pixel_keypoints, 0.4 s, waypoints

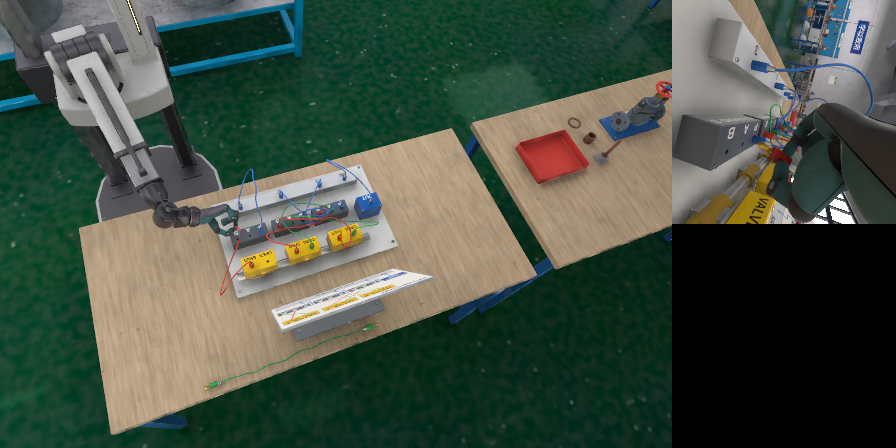R -326 18 1461, 69 64 34, 51 -76 39, 0, tips 19 36 104, 19 58 104, 7 33 71, -8 29 64, -17 31 57. Base. Camera 2276, 9 -43 -90

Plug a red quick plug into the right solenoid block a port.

R387475526414512511419502514t499507494i501494497m500499499r500500499l501500501 B500500500
